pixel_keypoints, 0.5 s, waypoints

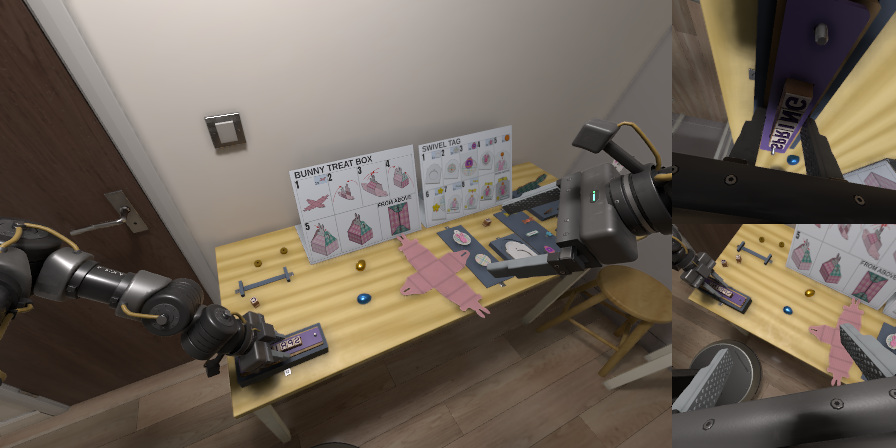R 240 16 380, -47 28 84, 48 -71 51, 110. L -131 296 650, 48 48 74, -37 -65 66, 37. Base. Camera 724, 0 -71 -70

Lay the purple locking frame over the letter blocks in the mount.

R784473501 L409670502441661510449704495 B500500500
